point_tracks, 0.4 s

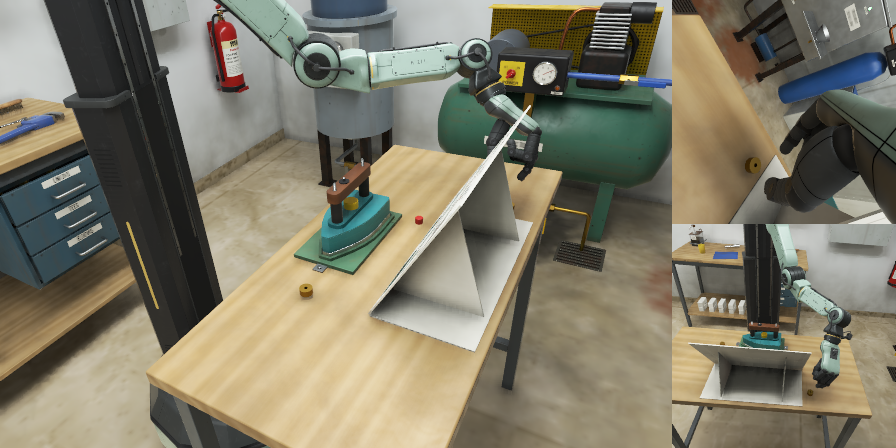R 390 -119 1108, -14 97 19, 94 19 -29, 22, tips 20 28 148, 20 84 150, 8 53 89, -14 48 80. Base. Camera 1433, -7 -84 -54
0: (519.4, 116.1, 1.085)
1: (498.4, 168.6, 1.114)
2: (517.8, 171.6, 1.102)
3: (0.020, 0.028, 0.148)
4: (0.020, 0.084, 0.150)
5: (0.008, 0.053, 0.089)
6: (-0.014, 0.048, 0.080)
base: (0.000, 0.000, 0.000)

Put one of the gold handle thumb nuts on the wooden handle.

0: (518.6, 137.8, 1.093)
1: (500.0, 189.9, 1.125)
2: (519.4, 192.5, 1.109)
3: (0.020, 0.027, 0.148)
4: (0.020, 0.085, 0.150)
5: (0.007, 0.053, 0.090)
